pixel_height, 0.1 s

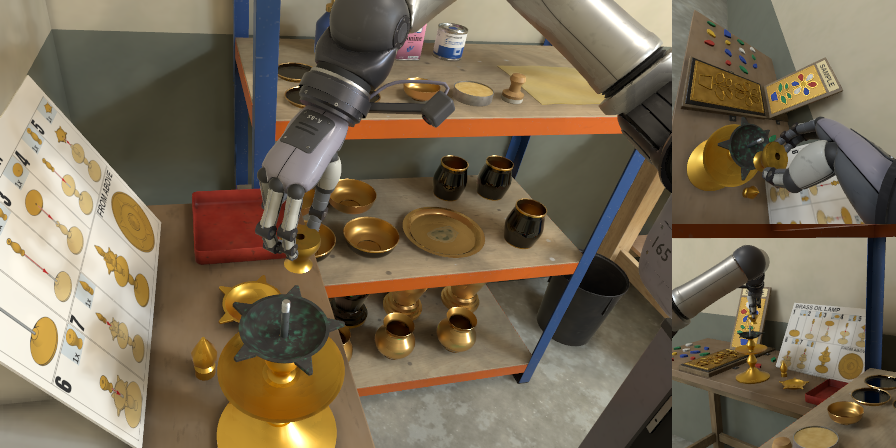R -2 310 394, 0 100 0, -57 0 -82, 29, tips 12 19 104, 20 61 105, 6 60 105, -8 36 47. Base. Camera 578, 6 60 80, 99 -10 0

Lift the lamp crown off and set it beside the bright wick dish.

R313205262500506500486t502520495i498489498m500491497r500500500 B500500500
